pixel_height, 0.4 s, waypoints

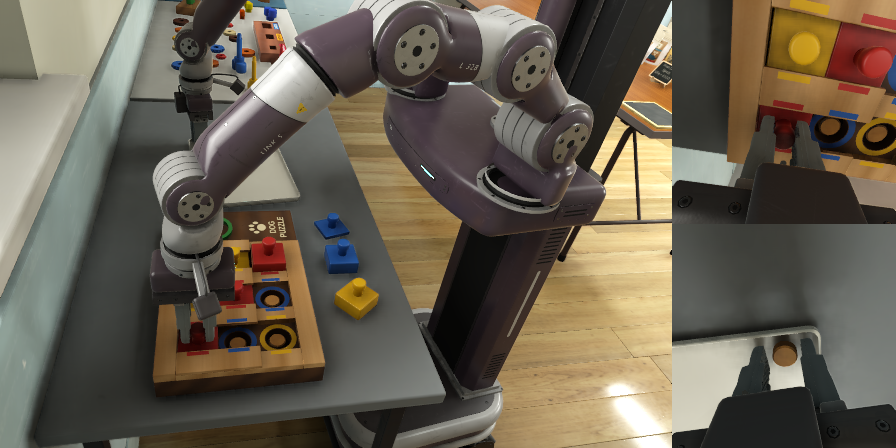R -242 580 1035, 1 100 0, -37 0 93, 33. L -121 538 456, 0 100 0, 98 0 20, 20. Base. Camera 603, 7 60 80, 99 -12 0

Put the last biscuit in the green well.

R199140024500499501486 L197328066502500500513 B500500500
